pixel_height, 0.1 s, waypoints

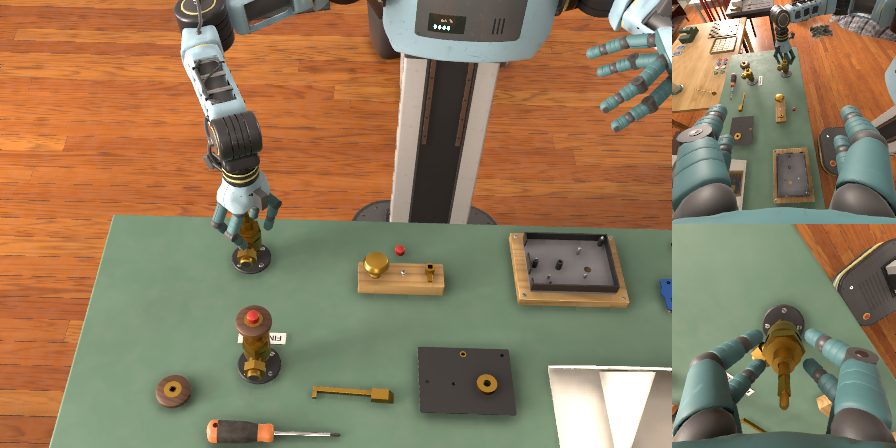R -146 1070 889, 0 100 0, 69 0 73, 42, tips 19 -29 131, 19 29 131, -19 30 131, -19 -29 131. L 388 735 873, -81 59 1, 9 11 99, 112, tips 19 66 131, 19 -66 131, -19 -66 131, -19 66 131. Base. Camera 1159, 1 77 64, 100 -1 0

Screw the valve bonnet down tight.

R247227089500503500493t500505501i500493500m500494500r500506501 L607085424500500500500
